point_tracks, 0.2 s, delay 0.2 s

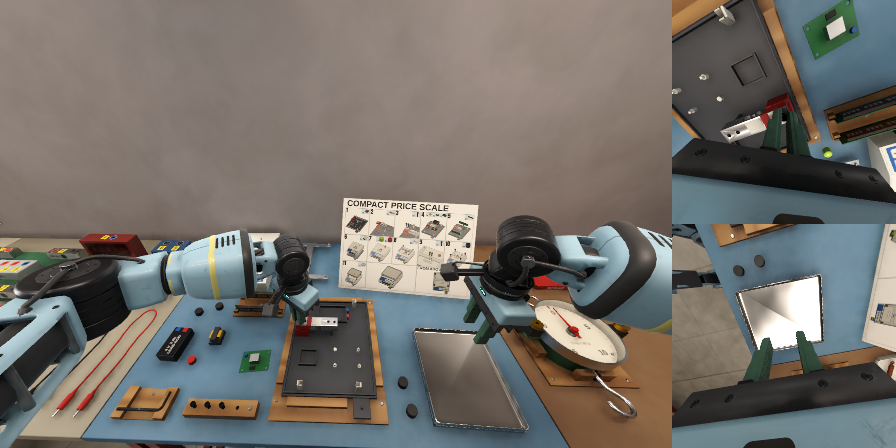R 276 205 447, -1 83 55, 2 -55 83, 33. L -96 241 585, 0 84 54, -80 -33 51, 8. Base. Camera 601, 0 -84 -55
0: (499.3, 285.2, 0.381)
1: (481.7, 339.9, 0.425)
2: (468.3, 314.7, 0.470)
10: (293.1, 284.2, 0.520)
11: (294.0, 313.5, 0.592)
12: (301.9, 319.4, 0.577)
base: (0.000, 0.000, 0.000)

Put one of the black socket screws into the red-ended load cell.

0: (499.3, 284.9, 0.382)
1: (481.5, 339.5, 0.426)
2: (468.3, 314.5, 0.470)
10: (293.3, 284.8, 0.521)
11: (294.9, 313.8, 0.593)
12: (301.2, 320.0, 0.578)
